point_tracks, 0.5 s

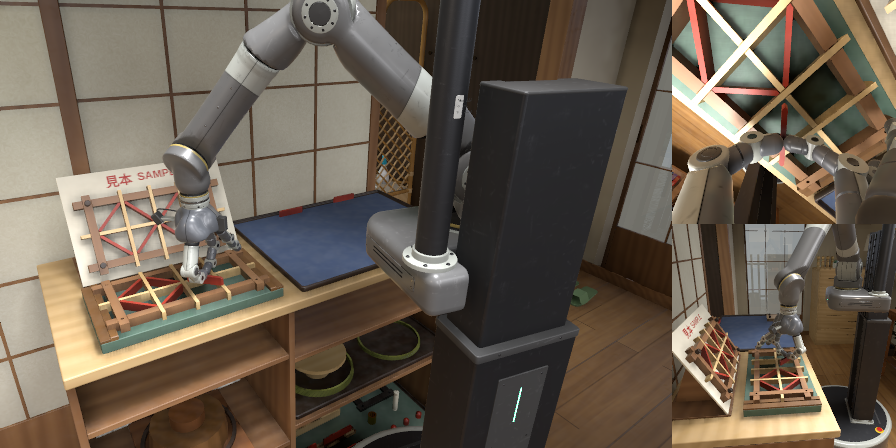R -298 116 1096, -1 90 43, 19 -42 89, 0, tips 0 -13 158, 30 124 156, 0 10 160, -30 124 158. Base. Camera 1432, 3 -91 -41
0: (197.7, 226.7, 1.044)
1: (201.8, 276.4, 1.087)
2: (205.6, 271.8, 1.105)
3: (0.000, -0.013, 0.158)
4: (0.030, 0.124, 0.156)
5: (0.000, 0.010, 0.160)
6: (-0.030, 0.124, 0.158)
base: (0.000, 0.000, 0.000)

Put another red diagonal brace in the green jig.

0: (194.0, 228.8, 1.049)
1: (199.7, 278.6, 1.091)
2: (203.5, 274.1, 1.109)
3: (0.000, 0.001, 0.148)
5: (0.000, -0.012, 0.145)
6: (-0.030, 0.126, 0.156)
